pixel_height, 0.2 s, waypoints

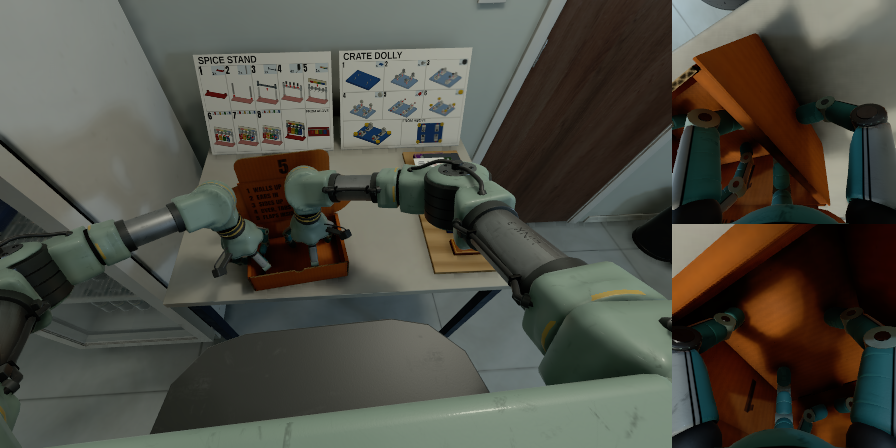R -64 666 399, -1 100 0, -76 -1 -65, 90, tips 0 -53 147, 46 27 146, -46 26 146. L -197 663 367, 16 99 3, -97 17 -18, 24, tips 0 22 132, 11 -14 130, -16 -14 129. Base. Head -6 54. Camera 683, 0 81 59, 100 0 0

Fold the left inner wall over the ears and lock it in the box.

R312252001502503500498t500498500i493507501m502499501 L258259020502500491480t500486492i491512491m506508494 B500501500 E503499
